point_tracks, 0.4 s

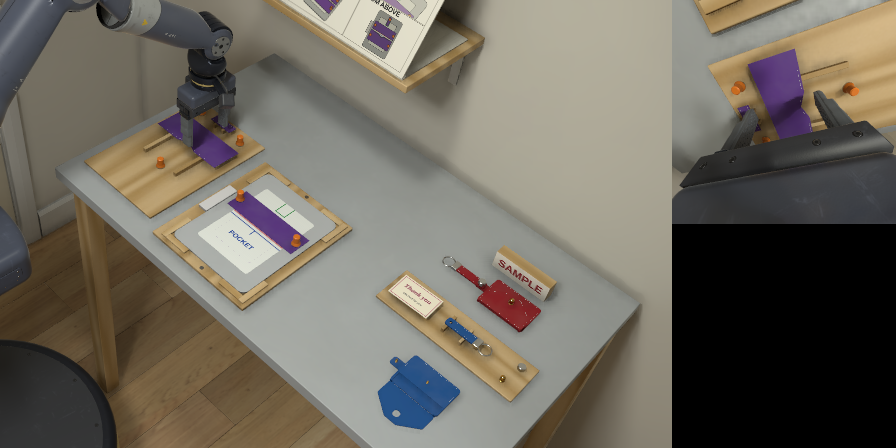R -259 -187 1732, -13 68 72, -67 48 -57, 83. Base. Camera 1212, 13 -68 -73
0: (206.0, 80.6, 1.645)
1: (223.8, 117.9, 1.761)
2: (184.9, 139.7, 1.703)
base: (0.000, 0.000, 0.000)

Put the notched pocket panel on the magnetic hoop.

0: (205.7, 83.5, 1.651)
1: (223.4, 120.4, 1.768)
2: (184.6, 142.2, 1.709)
